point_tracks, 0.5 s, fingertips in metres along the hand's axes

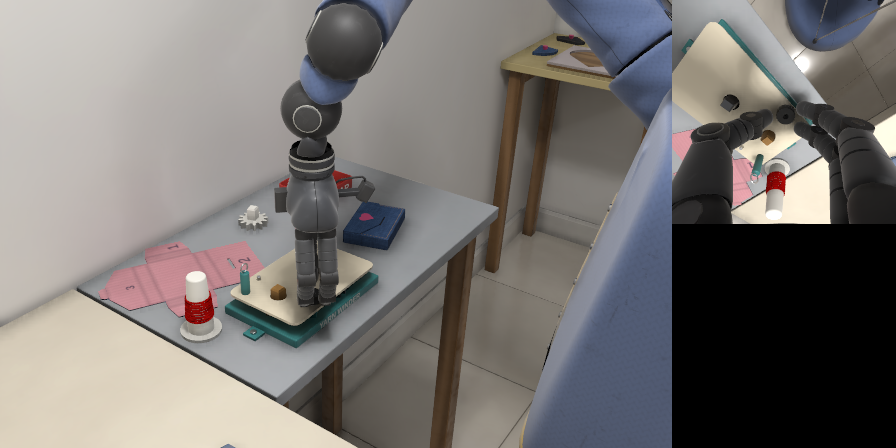R -34 84 1037, -1 87 50, 15 49 -86, 29, tips 0 -26 176, 15 25 178, -15 25 178. Camera 653, 1 -87 -49
0: (311.0, 208.3, 0.978)
1: (309.3, 272.6, 1.058)
2: (313.5, 291.7, 1.016)
3 thumb: (0.000, -0.026, 0.176)
4 index: (0.015, 0.025, 0.178)
5 middle: (-0.015, 0.025, 0.178)

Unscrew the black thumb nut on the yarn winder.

0: (312.0, 209.1, 0.978)
1: (325.4, 276.3, 1.052)
2: (300.0, 289.4, 1.023)
3 thumb: (0.000, -0.026, 0.177)
4 index: (0.015, 0.026, 0.179)
